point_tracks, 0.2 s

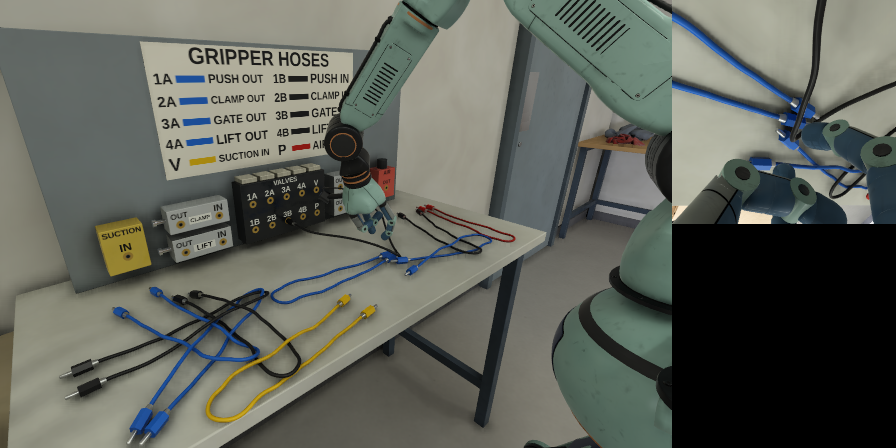R 89 24 819, 29 76 58, 71 -58 40, 33, tips 0 29 103, 20 12 147, -19 11 147. Base. Camera 413, -1 -93 -37
0: (360.5, 191.5, 0.749)
1: (365.5, 240.3, 0.808)
2: (380.9, 226.8, 0.829)
3: (0.000, 0.029, 0.103)
4: (0.020, 0.012, 0.147)
5: (-0.019, 0.011, 0.147)
base: (0.000, 0.000, 0.000)

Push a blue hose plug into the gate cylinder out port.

0: (360.5, 192.3, 0.744)
1: (365.5, 241.5, 0.802)
2: (381.2, 227.9, 0.823)
